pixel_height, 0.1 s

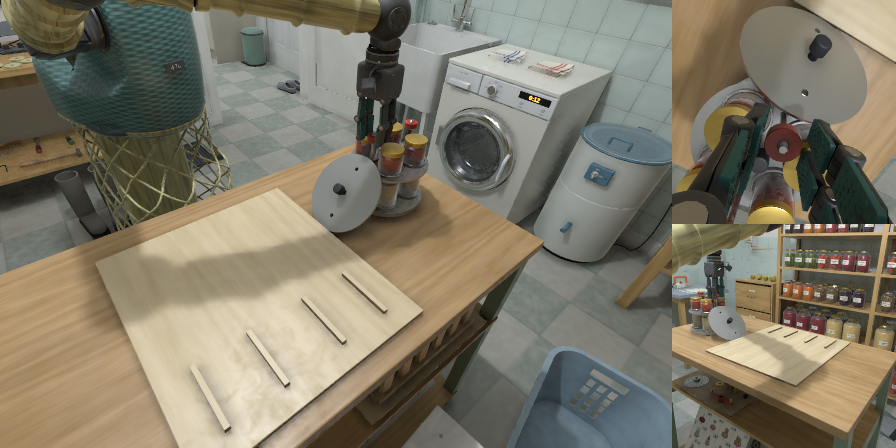R 97 365 736, 1 100 0, -77 0 63, 36. Base. Camera 565, 2 65 76, 100 -3 0

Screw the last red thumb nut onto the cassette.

R373132200500449500500 B500500500
